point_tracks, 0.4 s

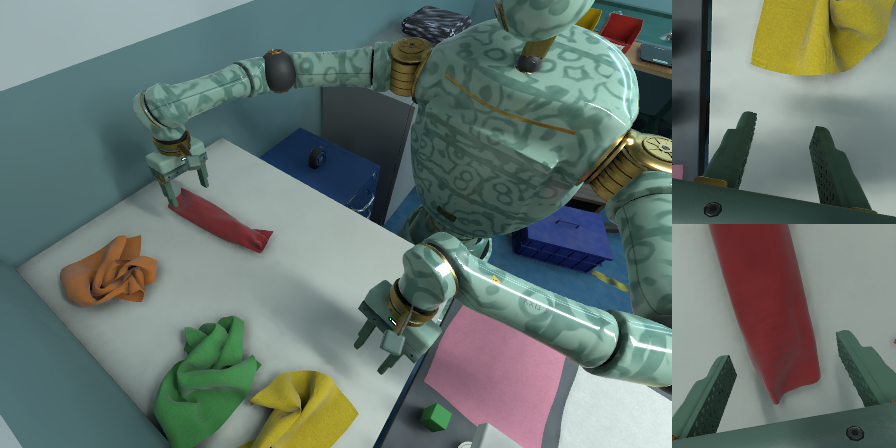R -353 -79 730, -11 68 73, -53 58 -62, 80. L 62 217 509, -34 77 54, -69 -59 41, 43. Base. Camera 1405, 4 -61 -79
0: (174.2, 147.5, 0.643)
1: (204.6, 180.2, 0.761)
2: (170.2, 201.4, 0.700)
10: (405.2, 308.0, 0.445)
11: (358.1, 338.3, 0.522)
12: (386.1, 367.3, 0.496)
base: (0.000, 0.000, 0.000)

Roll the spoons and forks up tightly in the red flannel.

0: (178.3, 155.6, 0.637)
1: (210.8, 184.1, 0.759)
2: (176.6, 209.4, 0.699)
10: (405.2, 307.7, 0.445)
11: (358.1, 338.0, 0.522)
12: (386.1, 367.0, 0.496)
